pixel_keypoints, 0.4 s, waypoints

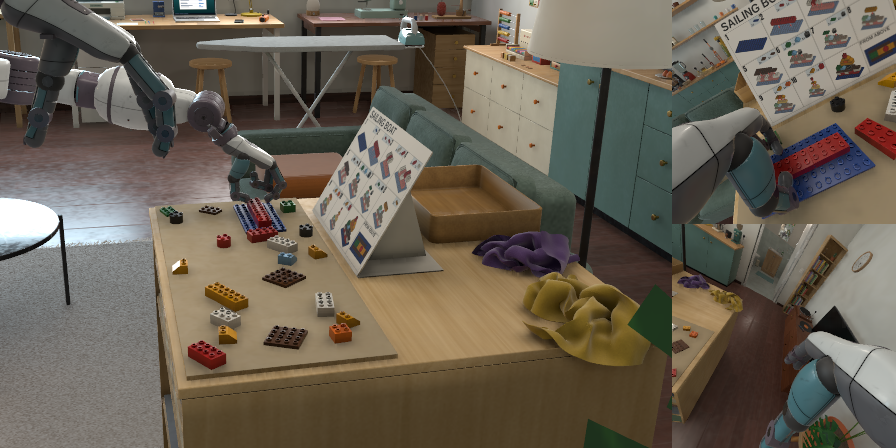R -265 -99 979, -3 94 34, 100 3 0, 119, tips 21 -14 152, 30 130 154, 6 130 155. L -194 -53 2145, -2 97 25, -96 5 -28, 20, tips 26 -30 133, 25 -85 136, 9 -55 81. Base. Camera 736, 2 -94 -35

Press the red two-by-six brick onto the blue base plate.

R257204500t500500500 L420394494414465501427464499t499500500i500500500m500501511 B500500500
